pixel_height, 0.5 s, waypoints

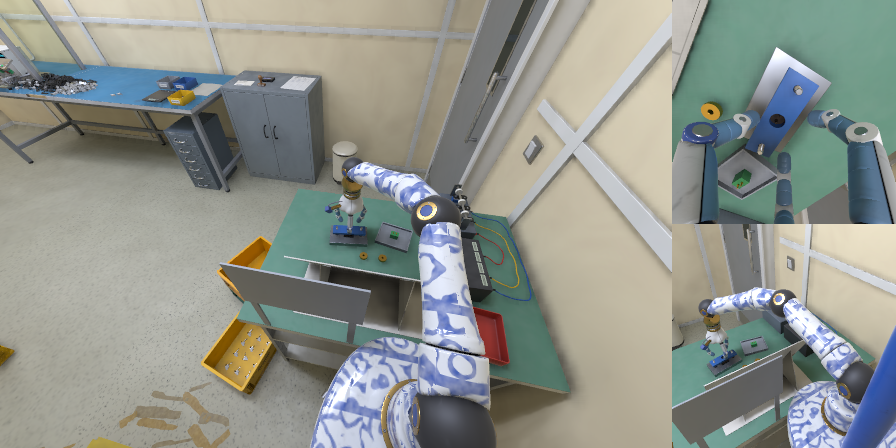R 54 689 609, 0 100 0, 6 0 100, 62, tips 0 -39 147, 34 19 147, -34 20 147. Base. Head 11 49. Camera 766, 0 75 66, 100 0 0

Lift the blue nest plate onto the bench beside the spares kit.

R349226057500499500501t500500500i501500500m499501500 B500500500
